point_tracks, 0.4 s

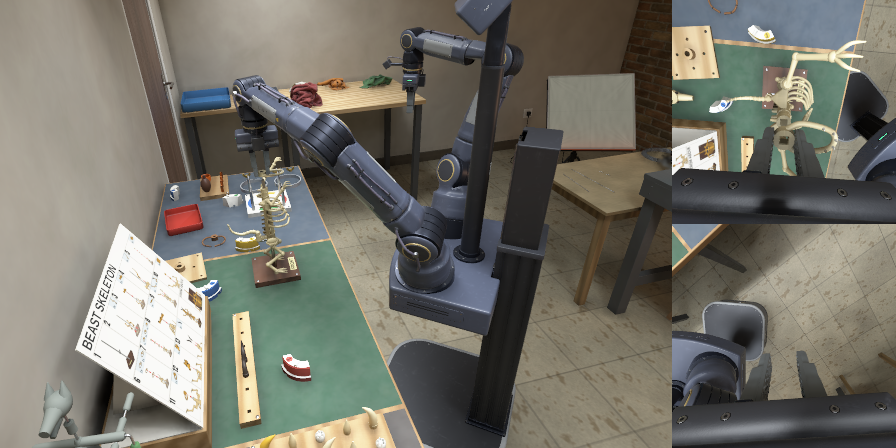R 259 -404 1550, 4 86 52, 28 -50 82, 28. L -208 -148 1249, 5 86 51, 97 -16 18, 22. Base. Camera 849, -5 -86 -51
0: (411.2, 71.4, 1.488)
1: (408.5, 109.0, 1.530)
2: (410.5, 105.0, 1.569)
10: (254.7, 128.8, 1.188)
11: (268.1, 169.1, 1.253)
12: (253.2, 171.2, 1.246)
base: (0.000, 0.000, 0.000)

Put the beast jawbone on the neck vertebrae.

0: (411.1, 71.5, 1.488)
1: (408.4, 109.1, 1.531)
2: (410.4, 105.0, 1.570)
10: (255.3, 132.5, 1.193)
11: (264.9, 173.0, 1.256)
12: (257.7, 174.0, 1.253)
